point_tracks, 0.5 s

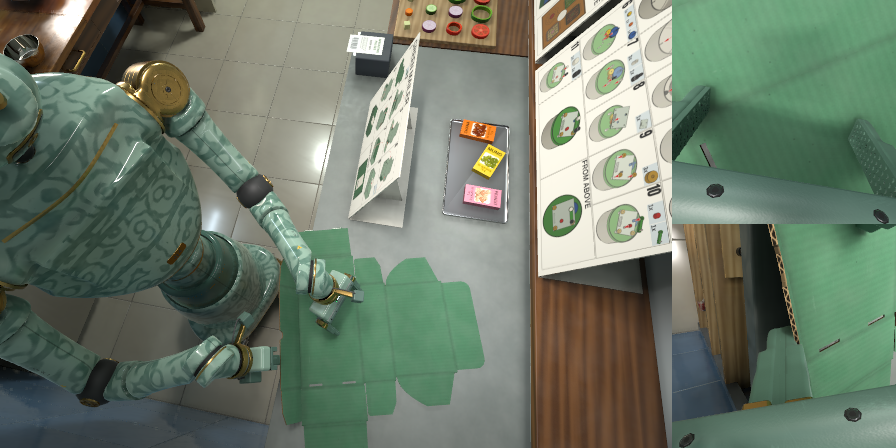R -134 322 867, 52 29 80, 85 -26 -46, 0. L 28 221 941, 39 52 76, -50 81 -30, 110. Base. Camera 975, -4 -37 -93
0: (241.4, 359.6, 0.771)
1: (275.0, 359.5, 0.872)
2: (281.6, 358.7, 0.863)
10: (326.5, 291.4, 0.851)
11: (332.9, 332.0, 0.922)
12: (358.0, 287.5, 0.961)
base: (0.000, 0.000, 0.000)

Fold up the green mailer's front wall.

0: (244.7, 359.7, 0.772)
1: (279.4, 359.3, 0.871)
2: (285.8, 358.6, 0.861)
10: (326.1, 292.3, 0.860)
11: (331.3, 331.9, 0.933)
12: (356.5, 288.0, 0.972)
